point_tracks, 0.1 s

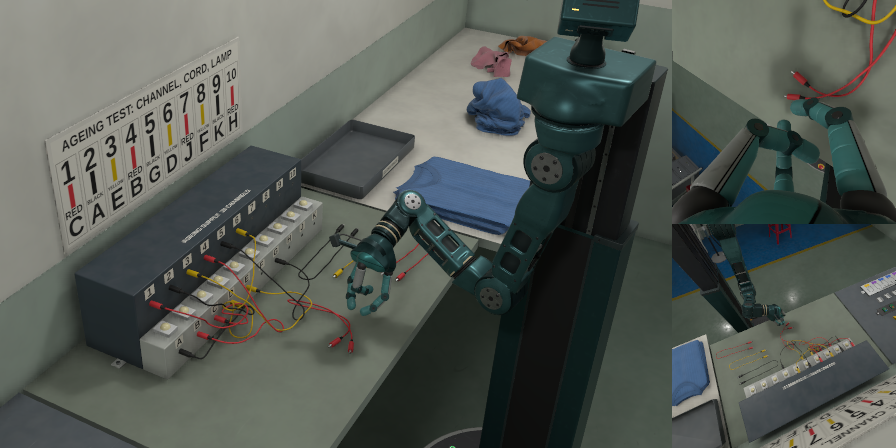R 44 177 1832, -33 93 13, 52 7 85, 27, tips 0 29 106, 16 9 153, -15 9 152. Base. Camera 2009, 3 -84 -53
0: (374.4, 253.3, 1.816)
1: (350.0, 305.3, 1.812)
2: (360.9, 305.0, 1.852)
3: (0.000, 0.029, 0.106)
4: (0.016, 0.009, 0.153)
5: (-0.015, 0.009, 0.152)
base: (0.000, 0.000, 0.000)

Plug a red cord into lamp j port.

0: (373.9, 259.8, 1.825)
1: (349.6, 311.7, 1.821)
2: (360.6, 311.2, 1.861)
5: (-0.016, 0.009, 0.152)
